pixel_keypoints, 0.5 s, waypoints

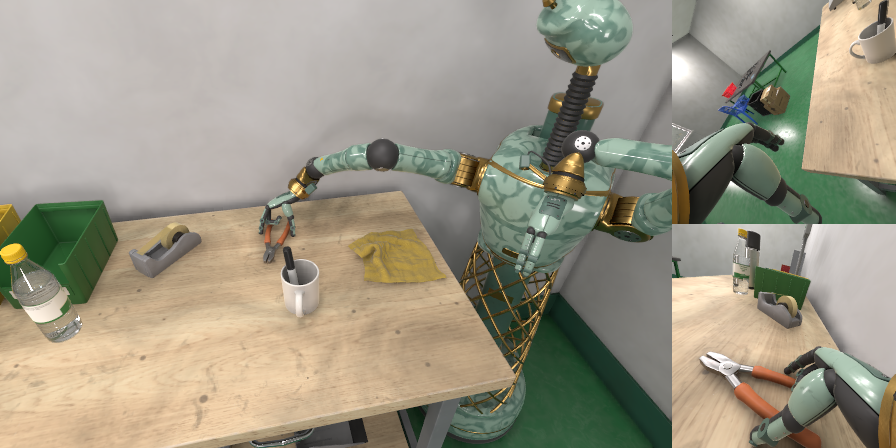R -159 21 1047, -6 99 14, -99 -7 8, 51, tips 12 -4 104, 13 82 105, 5 36 62. L 351 53 714, 0 79 62, 55 -52 66, 81, tips 13 10 103, 18 -89 104, 3 -89 105. Camera 1495, 1 -79 -62

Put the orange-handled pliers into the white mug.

R442443500451511500429509499t500509500i500491500m500500500 L712461500695520500683566500
